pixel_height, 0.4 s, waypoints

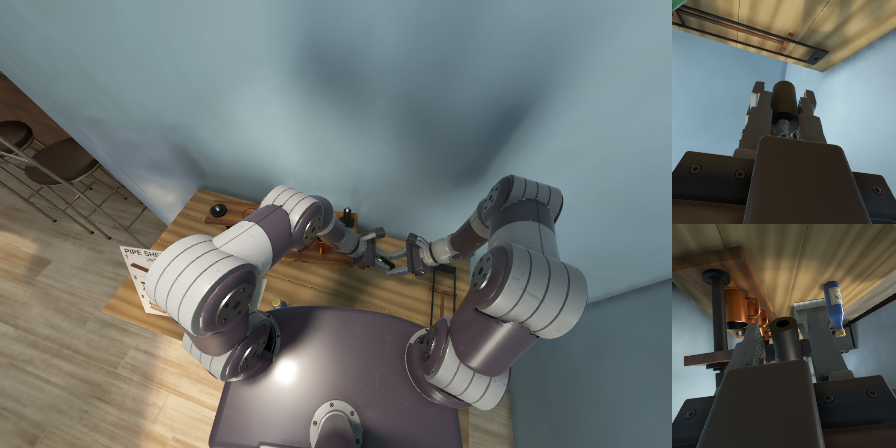R 180 750 323, -69 72 7, -9 0 -100, 46. L 154 732 326, 72 69 -7, 10 0 100, 26. Base. Camera 974, 0 84 54, 100 0 0

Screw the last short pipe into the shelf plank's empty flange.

R393263230500500500500 L381260247500500500487 B500500500
